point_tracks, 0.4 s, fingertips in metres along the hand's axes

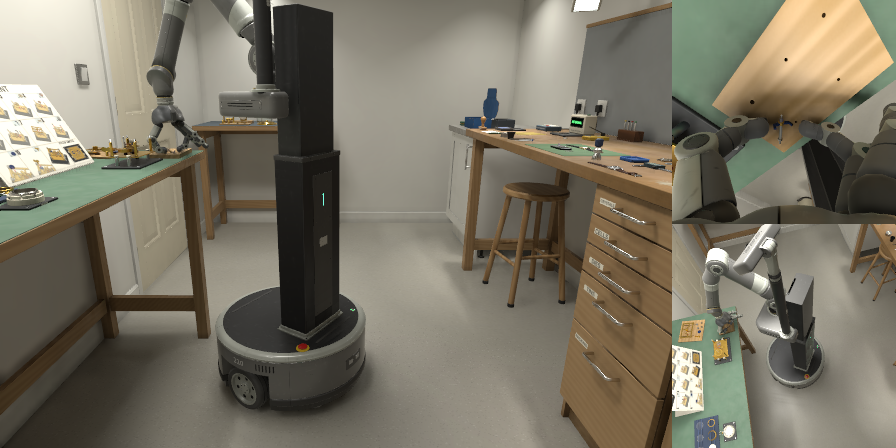R -631 -278 1674, 2 95 32, 73 -24 64, 36, tips 0 -31 158, 30 125 157, 0 29 160, -30 125 157. Base. Camera 1130, 0 -96 -30
0: (166.8, 118.9, 1.635)
1: (164.2, 151.8, 1.656)
2: (178.4, 149.9, 1.692)
3 thumb: (0.000, -0.031, 0.158)
4 index: (0.030, 0.125, 0.157)
5 middle: (0.000, 0.029, 0.160)
6 ring: (-0.030, 0.125, 0.157)
base: (0.000, 0.000, 0.000)

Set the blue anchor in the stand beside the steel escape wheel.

0: (166.8, 119.3, 1.636)
1: (165.6, 151.9, 1.660)
2: (177.0, 150.4, 1.689)
3 thumb: (0.000, -0.026, 0.158)
4 index: (0.030, 0.125, 0.156)
5 middle: (0.000, 0.022, 0.160)
6 ring: (-0.030, 0.124, 0.157)
